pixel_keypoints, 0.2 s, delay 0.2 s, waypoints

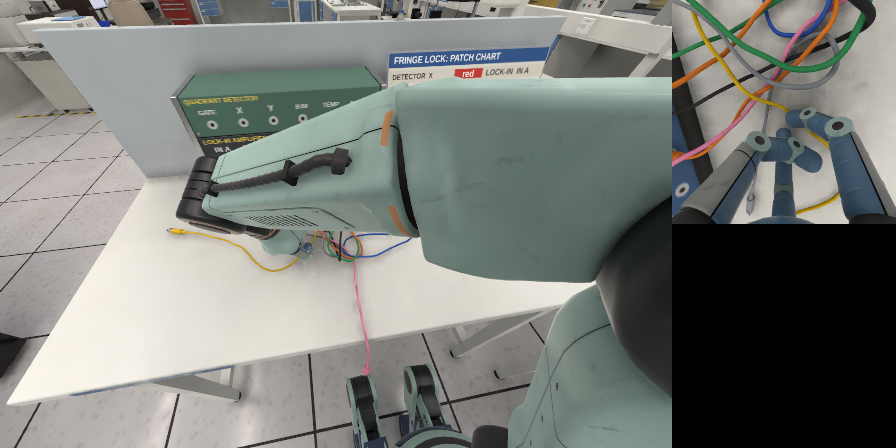R -70 39 497, 26 28 92, -48 87 -12, 21, tips 0 29 108, 11 4 144, -13 7 146. Base. Head -9 49. Camera 1276, 0 -66 -75

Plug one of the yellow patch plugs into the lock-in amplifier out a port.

R440503501473510502462541499t500500501i504504502m490508504 B500500500 E499500
